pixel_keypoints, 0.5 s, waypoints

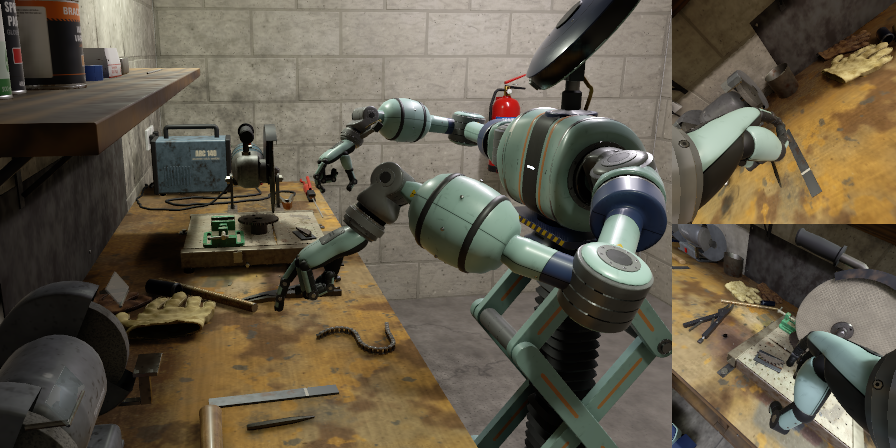R 0 -89 1720, 6 100 7, -93 9 -35, 39, tips 15 9 116, 15 84 117, 6 43 74, -10 40 66. L -24 129 997, -2 97 25, 99 -2 17, 0, tips 33 -78 95, 28 -109 121, 5 -40 64, -10 -37 59. Camera 1380, 0 -97 -26

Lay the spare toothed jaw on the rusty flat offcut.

done
